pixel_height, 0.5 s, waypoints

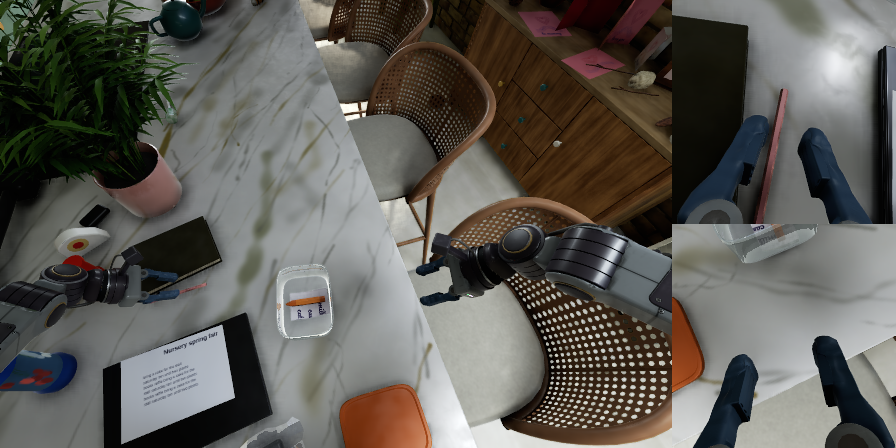R 167 515 167, -58 82 0, 0 0 100, 40. L -366 626 200, 65 72 23, 33 0 -94, 22. Base. Camera 680, 0 87 50, 100 0 0

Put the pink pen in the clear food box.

L178287039492501524497 B500500500
